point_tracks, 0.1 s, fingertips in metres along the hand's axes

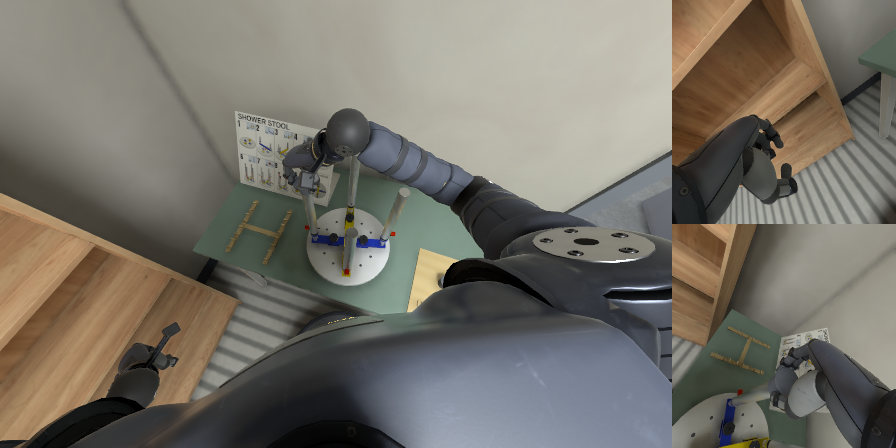R -81 -96 559, -1 46 89, -87 -45 22, 27, tips 16 25 124, 23 65 124, 7 68 124, -10 43 56, -22 42 51. L -456 348 595, 0 47 88, 94 30 -16, 14, tips 17 -27 106, 17 -67 108, 6 -44 74, -10 -40 66, -21 -39 60. Base. Head -20 62. Camera 822, 0 -47 -88
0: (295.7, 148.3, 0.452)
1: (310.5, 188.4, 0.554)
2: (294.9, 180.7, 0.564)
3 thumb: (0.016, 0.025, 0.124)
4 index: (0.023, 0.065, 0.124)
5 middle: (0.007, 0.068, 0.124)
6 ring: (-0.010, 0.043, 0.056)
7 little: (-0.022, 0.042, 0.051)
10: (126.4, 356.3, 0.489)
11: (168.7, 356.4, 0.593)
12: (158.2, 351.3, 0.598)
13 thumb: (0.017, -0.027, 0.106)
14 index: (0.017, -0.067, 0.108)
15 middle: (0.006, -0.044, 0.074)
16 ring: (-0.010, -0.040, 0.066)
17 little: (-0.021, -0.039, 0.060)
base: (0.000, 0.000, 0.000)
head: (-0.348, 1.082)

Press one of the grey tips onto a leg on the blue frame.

0: (297.0, 154.9, 0.472)
1: (309.0, 191.7, 0.574)
2: (299.3, 187.0, 0.581)
3 thumb: (0.020, 0.065, 0.106)
4 index: (0.021, 0.045, 0.117)
5 middle: (0.006, 0.047, 0.116)
10: (126.7, 355.1, 0.490)
11: (168.7, 355.5, 0.594)
12: (158.4, 350.5, 0.599)
13 thumb: (0.016, -0.027, 0.106)
14 index: (0.017, -0.068, 0.108)
17 little: (-0.021, -0.040, 0.060)
head: (-0.345, 1.081)
